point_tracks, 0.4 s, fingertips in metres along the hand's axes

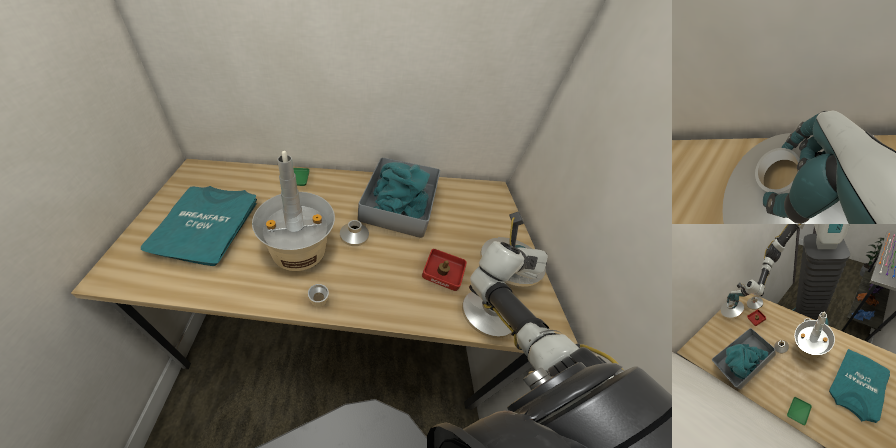R 528 81 840, 22 -5 97, 96 21 -21, 32, tips 14 14 124, 15 78 125, 6 44 67, -9 40 59, -21 40 54. Base. Head -23 46. Camera 751, 0 -70 -72
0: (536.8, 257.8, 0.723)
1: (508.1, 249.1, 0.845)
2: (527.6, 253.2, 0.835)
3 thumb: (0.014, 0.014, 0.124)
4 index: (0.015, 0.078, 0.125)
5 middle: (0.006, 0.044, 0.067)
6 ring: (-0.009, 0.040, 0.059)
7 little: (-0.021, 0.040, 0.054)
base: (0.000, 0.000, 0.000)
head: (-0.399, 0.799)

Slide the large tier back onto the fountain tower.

0: (539.1, 255.0, 0.715)
1: (512.6, 247.2, 0.836)
2: (526.7, 250.1, 0.828)
3 thumb: (0.017, 0.037, 0.120)
4 index: (0.017, 0.056, 0.121)
5 middle: (0.006, 0.044, 0.063)
6 ring: (-0.010, 0.041, 0.057)
7 little: (-0.021, 0.041, 0.052)
head: (-0.397, 0.799)
